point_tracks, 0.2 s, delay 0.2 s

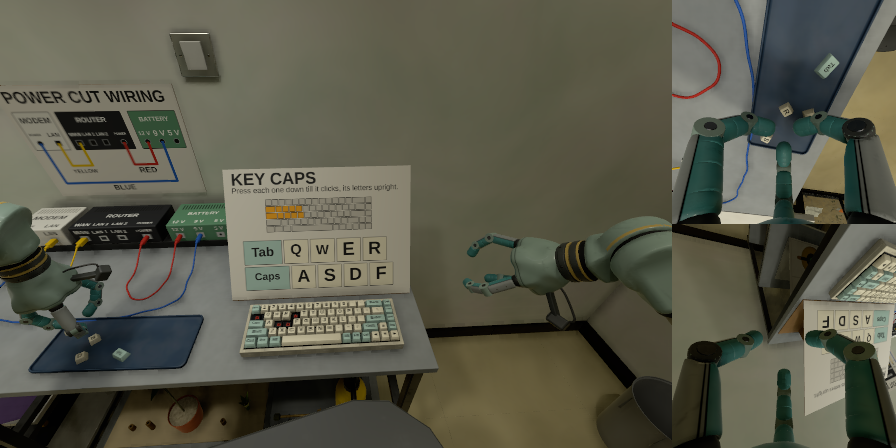R 284 93 548, -44 23 87, -84 -45 -31, 56, tips 0 -36 147, 31 18 147, -31 18 146. L -496 193 535, 0 80 60, 73 41 -55, 23, tips 0 20 133, 17 -9 132, -17 -10 132. Base. Camera 535, 0 -80 -60
0: (544.3, 263.6, 0.444)
1: (490.7, 277.3, 0.560)
2: (464.7, 262.3, 0.537)
3: (0.000, -0.036, 0.147)
4: (0.031, 0.018, 0.147)
5: (-0.031, 0.018, 0.146)
10: (39.6, 280.9, 0.463)
11: (82.0, 329.4, 0.523)
12: (77.1, 315.9, 0.547)
13: (0.000, 0.020, 0.133)
14: (0.017, -0.009, 0.132)
15: (-0.017, -0.010, 0.132)
base: (0.000, 0.000, 0.000)

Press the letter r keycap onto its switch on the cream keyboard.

0: (544.0, 263.5, 0.445)
1: (490.5, 277.2, 0.561)
2: (464.6, 262.3, 0.537)
10: (47.0, 288.9, 0.474)
11: (87.6, 335.5, 0.534)
12: (82.8, 322.0, 0.558)
14: (0.016, -0.009, 0.133)
